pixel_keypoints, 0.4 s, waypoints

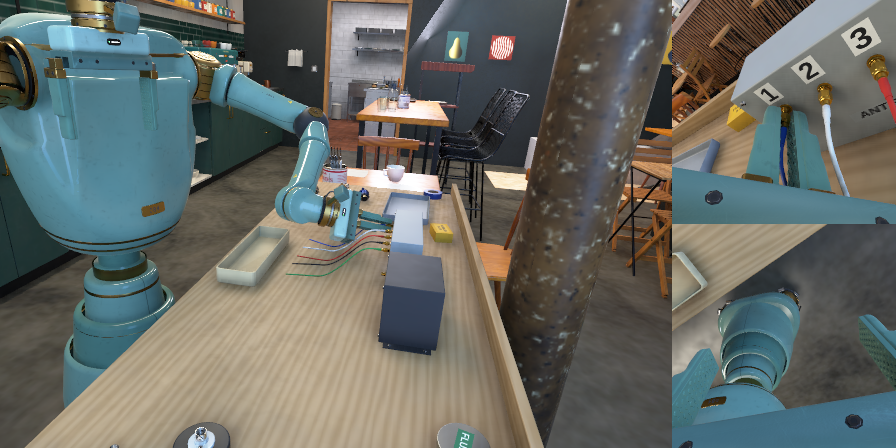R -309 -137 588, -5 94 35, -50 28 -82, 110. L 112 3 965, 95 22 22, -15 95 -27, 8. Base. Camera 1255, 5 -94 -35

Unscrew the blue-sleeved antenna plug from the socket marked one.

R267210500318346501231358501 L501465525548503495549497507 B500500500
